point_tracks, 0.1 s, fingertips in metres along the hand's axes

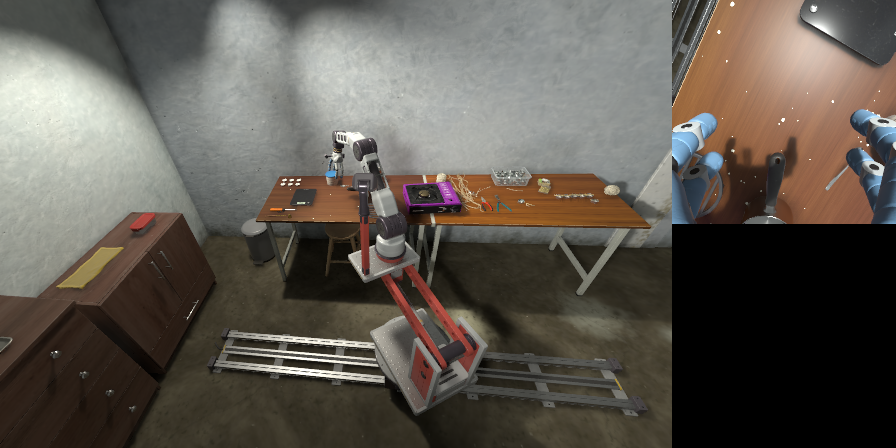R -4 -352 1985, -10 82 56, -38 -55 74, 109, tips 19 -63 147, 18 63 147, -18 63 147, -18 -63 146. Base. Camera 1213, -8 -77 -63
0: (336.1, 155.1, 1.918)
1: (338.0, 175.8, 1.937)
2: (330.9, 167.9, 2.033)
3 thumb: (0.019, -0.063, 0.147)
4 index: (0.018, 0.063, 0.147)
5 middle: (-0.018, 0.063, 0.147)
6 ring: (-0.018, -0.063, 0.146)
base: (0.000, 0.000, 0.000)

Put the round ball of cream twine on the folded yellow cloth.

0: (336.2, 155.1, 1.918)
1: (338.1, 175.8, 1.937)
2: (330.9, 167.9, 2.034)
5 middle: (-0.018, 0.064, 0.147)
base: (-0.009, -0.015, -0.019)
